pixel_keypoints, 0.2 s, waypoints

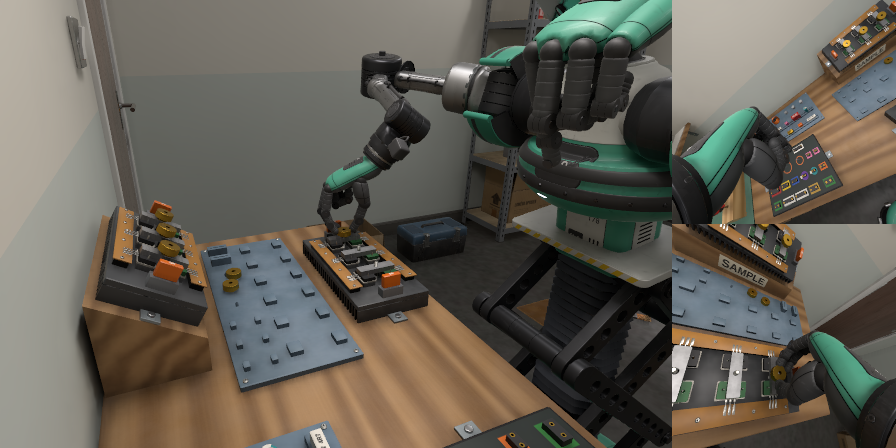R 15 5 823, -2 93 38, -100 -4 6, 17, tips 11 30 123, 24 63 125, 6 61 124, -10 42 56, -22 42 51. L 181 -59 360, 0 93 38, 93 -14 35, 0, tips 21 -44 81, 17 -48 125, 6 -43 74, -10 -40 66, -22 -38 60. Base. Camera 387, 0 -93 -38

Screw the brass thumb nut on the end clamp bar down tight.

R507410498512503499500502499t509514496i499494498m500497499r500501500l501499501 L749148501726390501708393502t500500500i500500500m500500500r500500500l500500500 B500501500
